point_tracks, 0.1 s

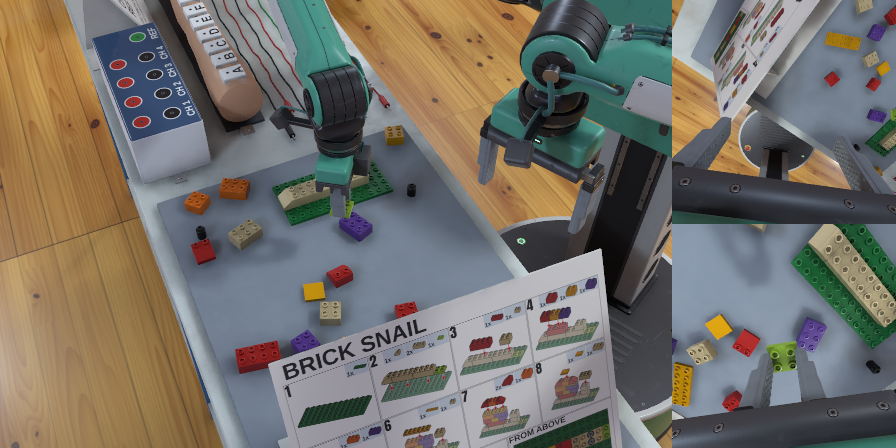R 8 -34 1227, 4 67 74, 23 -73 65, 25. L 225 -32 911, 3 66 75, -75 -48 45, 110. Base. Camera 1020, -3 -66 -75
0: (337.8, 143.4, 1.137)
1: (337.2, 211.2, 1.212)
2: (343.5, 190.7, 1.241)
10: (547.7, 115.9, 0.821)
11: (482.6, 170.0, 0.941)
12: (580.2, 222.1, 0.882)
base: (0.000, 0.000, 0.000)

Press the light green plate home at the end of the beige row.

0: (346.7, 126.8, 1.180)
1: (349.6, 187.4, 1.263)
2: (349.4, 178.5, 1.276)
10: (547.7, 115.5, 0.822)
11: (482.5, 169.7, 0.941)
12: (580.2, 221.7, 0.882)
